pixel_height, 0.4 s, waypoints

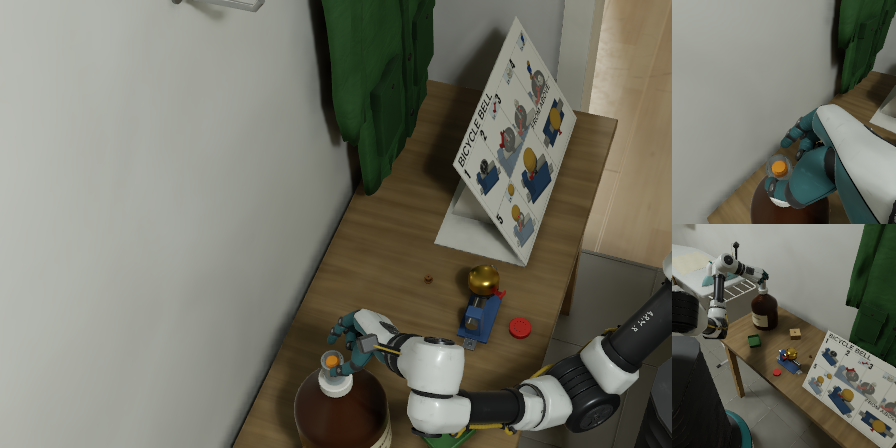R -129 1402 822, -69 73 -2, -8 -5 100, 25, tips 15 19 125, 15 75 126, 6 44 73, -10 41 63, -21 40 57. Base. Camera 1727, -7 79 61, 100 9 0

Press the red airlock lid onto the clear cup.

R375336319494504490513t500491500i501507500m500500502r500500503l500500502 B500500500
